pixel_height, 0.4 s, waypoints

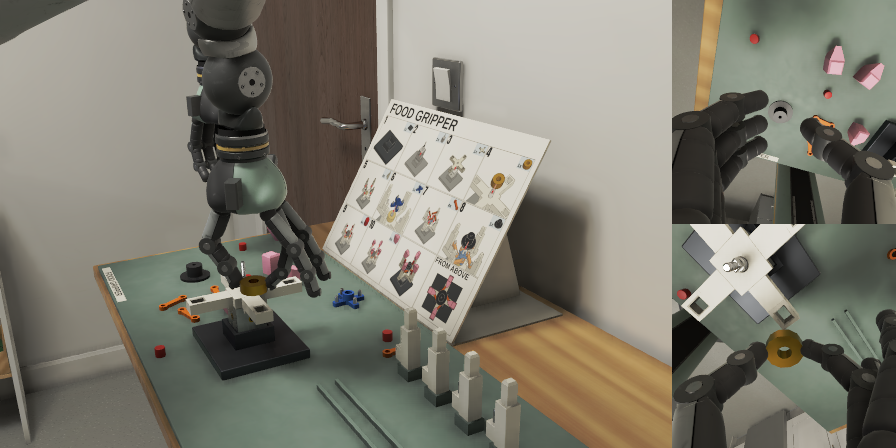R -111 337 811, 0 100 0, 99 0 -16, 26, tips 0 -23 144, 23 81 144, 0 21 146, -23 78 145. L -197 301 1181, -1 100 1, 66 1 -75, 28, tips 0 24 145, 23 -22 146, 0 -22 146, -23 -21 146. Base. Camera 479, -1 32 95, 100 4 0

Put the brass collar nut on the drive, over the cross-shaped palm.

R241241163500436500485t500512496i500497501m500482494r500500500 L223170179500500500501t500500500i500500500m500500500r500500500 B500500500
